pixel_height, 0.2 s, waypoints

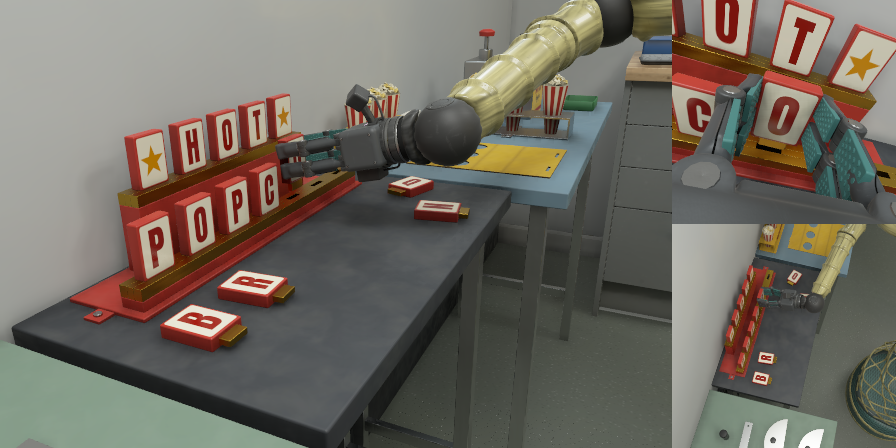R -58 220 873, -86 23 45, 46 0 89, 49. Camera 320, -1 35 94, 100 2 0

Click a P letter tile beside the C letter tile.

R298156098502500505490
